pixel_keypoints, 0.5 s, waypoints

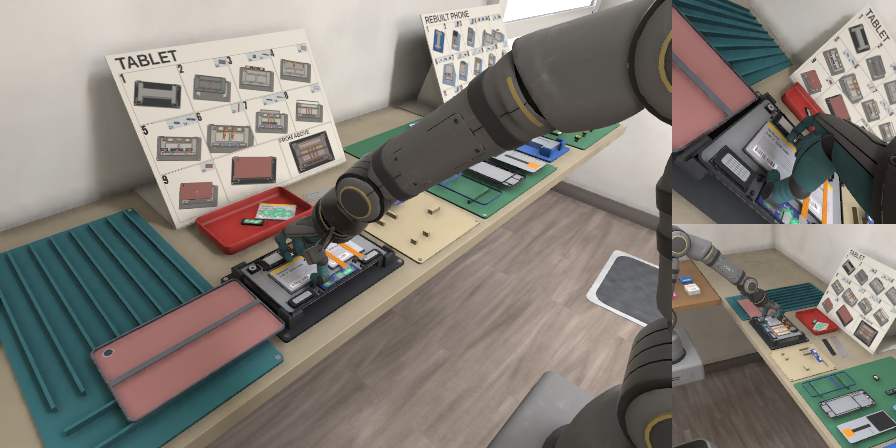R -50 71 647, -4 82 57, -69 -43 58, 29, tips 13 12 92, 13 69 92, 5 38 52. Base. Camera 1303, 4 -82 -57

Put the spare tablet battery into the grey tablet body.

R465480512473588518458571504t501513496i502485496m500500500 B500500500
